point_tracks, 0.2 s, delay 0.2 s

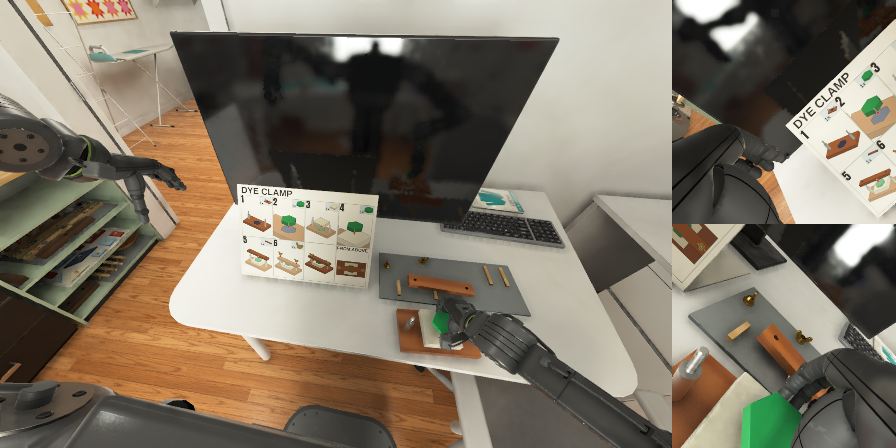R 273 247 566, 0 69 72, 8 -72 69, 47, tips 13 9 104, 18 68 105, 3 68 105, -11 63 102, -23 63 92. L -334 -45 434, 0 70 72, -17 71 -69, 81, tips 13 10 103, 18 -89 104, 3 -90 105, -11 -90 102, -24 -88 86. Base. Camera 663, 0 -70 -72
0: (462.3, 299.8, 0.480)
1: (446.4, 335.1, 0.543)
2: (439.6, 307.9, 0.589)
3: (0.013, 0.009, 0.104)
4: (0.018, 0.068, 0.105)
5: (0.003, 0.068, 0.105)
6: (-0.011, 0.063, 0.102)
7: (-0.023, 0.063, 0.092)
10: (119.7, 140.5, 0.348)
11: (142.7, 217.9, 0.400)
12: (179.3, 184.7, 0.469)
13: (0.013, 0.010, 0.103)
14: (0.018, -0.089, 0.104)
15: (0.003, -0.090, 0.105)
16: (-0.011, -0.090, 0.102)
17: (-0.024, -0.088, 0.086)
base: (0.000, 0.000, 0.000)

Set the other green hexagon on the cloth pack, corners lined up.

0: (459.2, 303.1, 0.491)
1: (443.3, 334.1, 0.560)
2: (438.0, 313.2, 0.596)
3: (0.014, 0.024, 0.103)
4: (0.017, 0.059, 0.104)
5: (0.003, 0.063, 0.104)
6: (-0.011, 0.062, 0.102)
10: (119.7, 140.5, 0.348)
11: (142.6, 217.9, 0.400)
12: (179.2, 184.8, 0.469)
